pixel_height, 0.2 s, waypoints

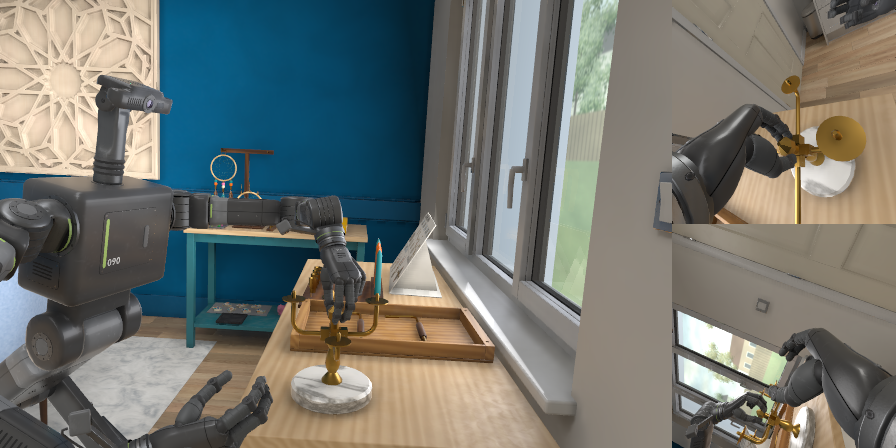R -119 331 661, 44 -42 80, 86 -5 -50, 50, tips 15 14 125, 24 79 125, 6 79 125, -10 40 66, -21 39 59. L 14 324 968, -1 100 1, -47 -1 88, 22, tips 15 -26 124, 24 -63 126, 7 -63 125, -10 -41 57, -21 -41 52. Base. Camera 499, 1 14 99, 100 -5 0

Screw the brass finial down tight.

R241383168500500500499t500500500i500500500m500500500r500501500l500500500 L335313174499549500485t501487497i499507498m500504498r500498499l500500500 B500500500
